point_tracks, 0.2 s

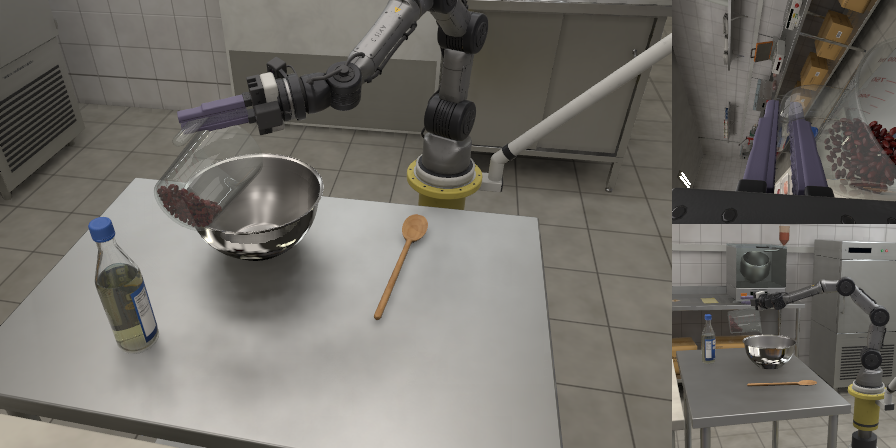R -218 -151 856, -96 25 -12, 9 68 72, 10. Camera 704, -3 -80 -60
0: (266.5, 102.7, 0.871)
1: (184.3, 112.4, 0.846)
2: (189.8, 128.7, 0.867)

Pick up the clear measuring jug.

0: (272.9, 104.0, 0.896)
1: (193.2, 109.5, 0.870)
2: (195.6, 121.4, 0.882)
